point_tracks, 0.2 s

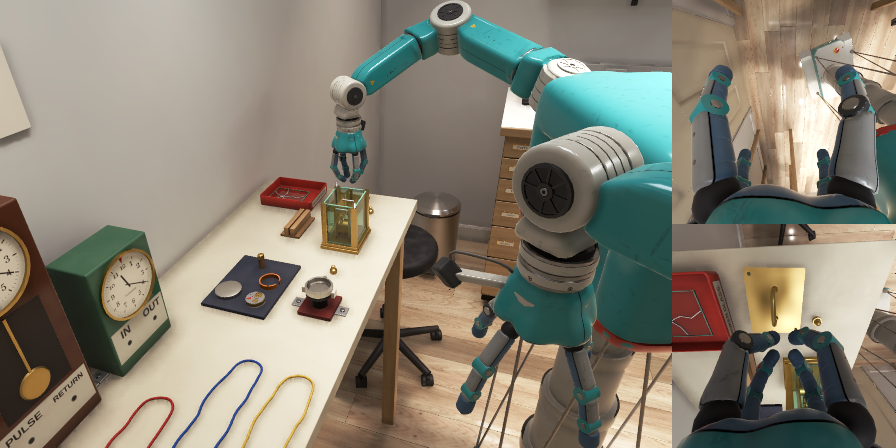R 35 -122 1204, 4 86 52, 39 46 -80, 18, tips 0 -16 123, 16 0 123, 0 16 123, -16 0 123. L 188 149 462, 4 86 51, -40 -46 80, 126, tips 0 73 123, 73 0 123, 0 -73 123, -73 0 123. Base. Camera 604, -3 -86 -51
0: (347.7, 130.4, 1.142)
1: (345.8, 172.4, 1.220)
2: (351.9, 178.1, 1.189)
3: (0.000, -0.016, 0.123)
4: (0.016, 0.000, 0.123)
5: (0.000, 0.016, 0.123)
6: (-0.016, 0.000, 0.123)
10: (550.6, 277.2, 0.401)
11: (478.8, 328.0, 0.520)
12: (588.0, 435.7, 0.404)
13: (0.000, 0.073, 0.123)
14: (0.073, 0.000, 0.123)
15: (0.000, -0.073, 0.123)
16: (-0.073, 0.000, 0.123)
base: (0.000, 0.000, 0.000)

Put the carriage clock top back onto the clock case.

0: (346.6, 136.1, 1.175)
1: (344.4, 176.8, 1.252)
2: (350.3, 182.5, 1.222)
10: (550.7, 277.3, 0.401)
11: (478.8, 328.2, 0.520)
12: (588.1, 436.0, 0.404)
